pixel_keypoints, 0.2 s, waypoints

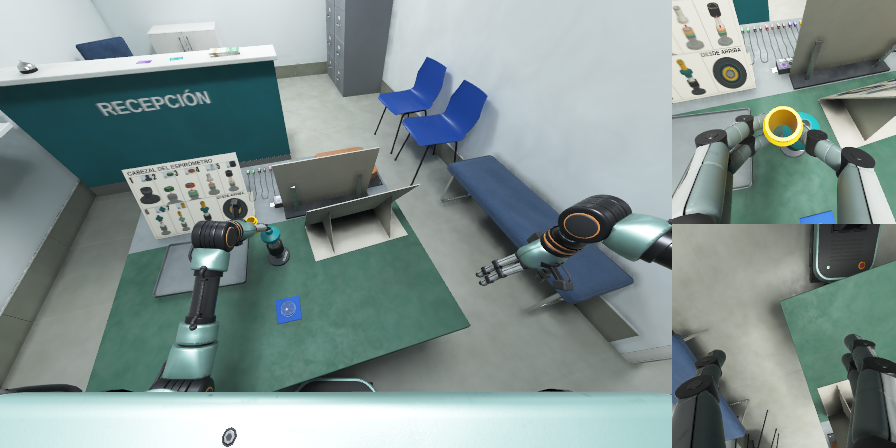R 447 135 587, 0 62 79, -100 0 0, 126, tips 0 -75 146, 12 74 147, -12 74 147. L -268 6 746, 0 -9 100, 100 1 0, 24, tips 0 20 144, 12 -21 146, -12 -20 146. Base. Head 0 52. Camera 834, 0 -61 -79

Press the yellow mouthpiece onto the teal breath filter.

R707541501702578501645578501 L415500524432496521423496521t500477490i500518494m500518493 B500500500
